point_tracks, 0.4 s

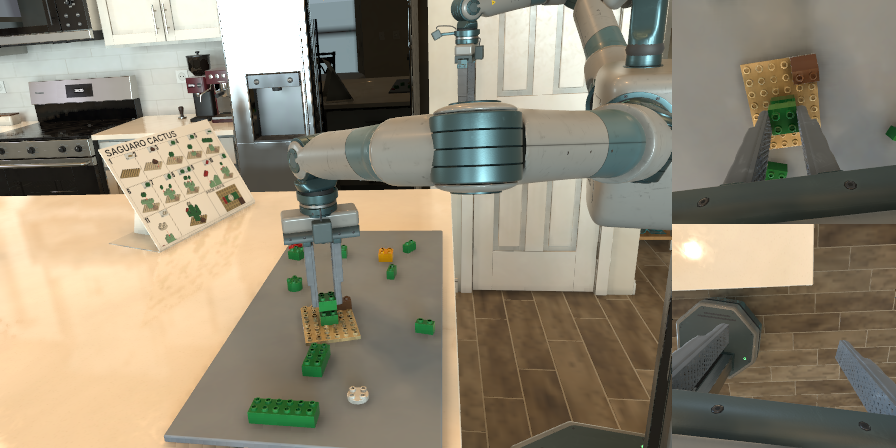R 375 -346 1608, 7 94 34, 36 -35 87, 128. L -17 131 1003, 7 93 35, 99 -11 10, 30. Base. Camera 537, -7 -94 -35
0: (465.8, 59.5, 1.567)
1: (461.4, 107.0, 1.544)
2: (469.3, 98.8, 1.672)
10: (320.0, 234.1, 0.961)
11: (339.4, 294.4, 1.006)
12: (311.6, 298.0, 1.001)
base: (0.000, 0.000, 0.000)

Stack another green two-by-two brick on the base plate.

0: (465.8, 59.5, 1.567)
1: (461.4, 107.1, 1.544)
2: (469.3, 98.8, 1.673)
10: (319.9, 236.9, 0.963)
11: (331.2, 298.0, 1.006)
12: (319.9, 299.4, 1.004)
